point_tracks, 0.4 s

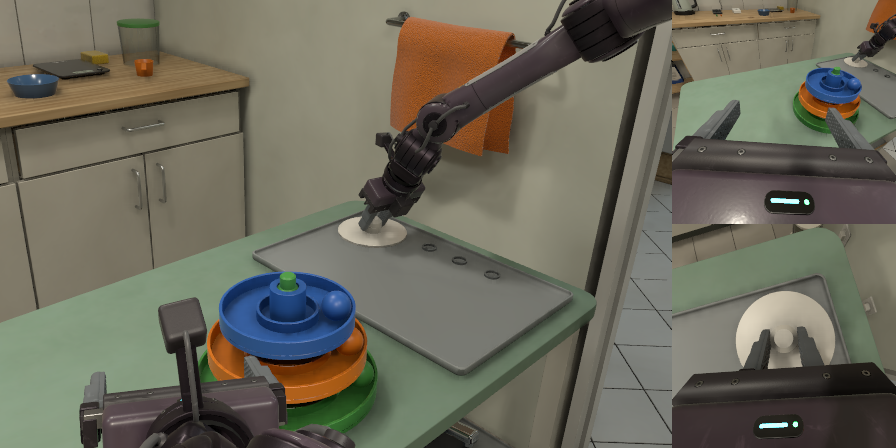R 73 -5 1324, -33 57 75, 83 -20 52, 33. L -127 126 546, -31 -12 94, 95 -4 31, 110. Base. Camera 573, 4 -91 -42
0: (396.7, 182.7, 1.233)
1: (361.4, 223.0, 1.310)
2: (383.1, 217.6, 1.338)
10: (194.3, 442.8, 0.433)
11: (256.7, 370.3, 0.566)
12: (91.8, 388.8, 0.526)
base: (0.000, 0.000, 0.000)

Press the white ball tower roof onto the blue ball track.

0: (396.7, 174.8, 1.221)
1: (363.0, 215.7, 1.300)
2: (380.1, 211.4, 1.322)
10: (193.8, 442.6, 0.434)
11: (256.1, 370.1, 0.567)
12: (91.5, 388.5, 0.527)
